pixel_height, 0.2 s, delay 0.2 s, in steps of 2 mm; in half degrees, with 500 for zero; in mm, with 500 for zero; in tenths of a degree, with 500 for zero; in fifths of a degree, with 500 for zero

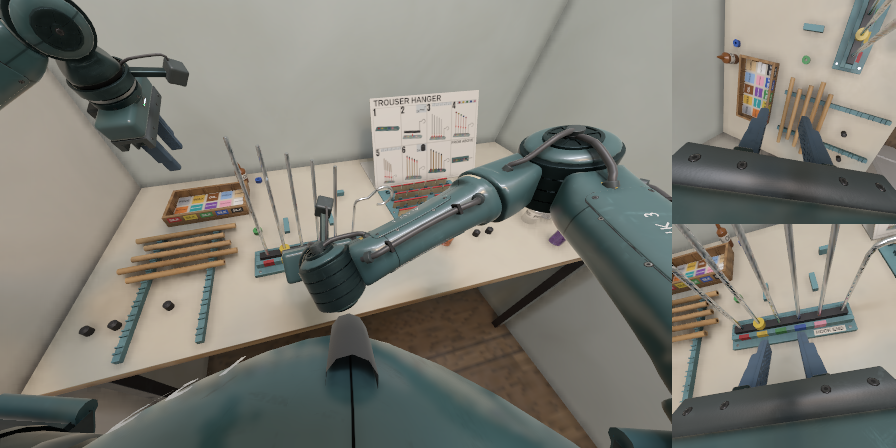R -48 366 284, -21 67 71, 96 0 28, 35. L -306 209 388, -4 93 37, 21 37 -91, 40. Base. Head 3 46. Camera 1288, 0 72 70, 100 0 0

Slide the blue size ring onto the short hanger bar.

R344216496500517500500 L171158522499524527500 B500500500 E501500
